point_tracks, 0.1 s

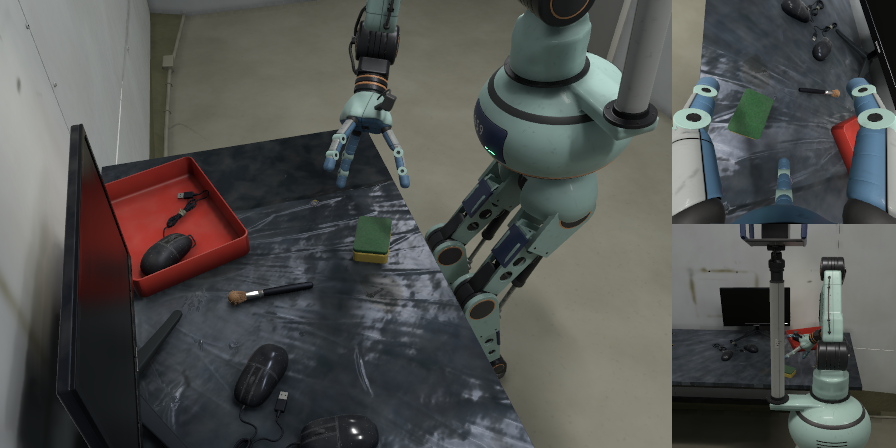R 40 -86 1061, -14 98 -11, -98 -12 16, 142, tips 0 -84 146, 71 41 147, -71 41 147. Camera 1544, -2 -74 -67
0: (366.4, 110.4, 1.074)
1: (402.3, 179.9, 1.048)
2: (313.2, 169.8, 1.074)
3: (0.000, -0.084, 0.146)
4: (0.071, 0.041, 0.147)
5: (-0.071, 0.041, 0.147)

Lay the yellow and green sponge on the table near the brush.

0: (367.9, 93.0, 1.060)
1: (404.6, 162.8, 1.033)
2: (314.1, 153.4, 1.059)
3: (0.000, -0.082, 0.146)
4: (0.071, 0.041, 0.146)
